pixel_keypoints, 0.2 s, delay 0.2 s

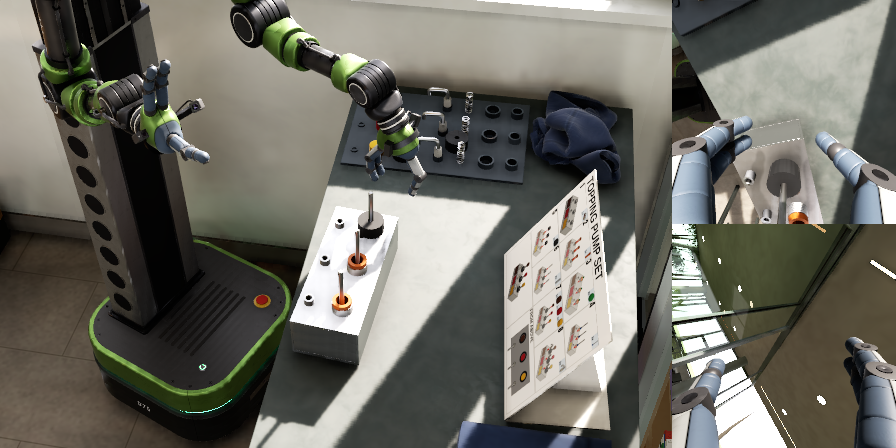R -236 -167 1467, 41 -9 -91, -44 -89 -11, 126, tips 0 -75 146, 12 74 147, -12 74 147. L 123 -91 2030, -1 68 73, 81 44 -39, 69, tips 0 44 146, 12 -42 146, -12 -43 147. Base. Camera 1551, -3 -70 -71

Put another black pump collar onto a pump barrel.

R324355500t500500500i500500500m500500500 L585324542604395541562382536t500500500i500500500m500500500 B500500500
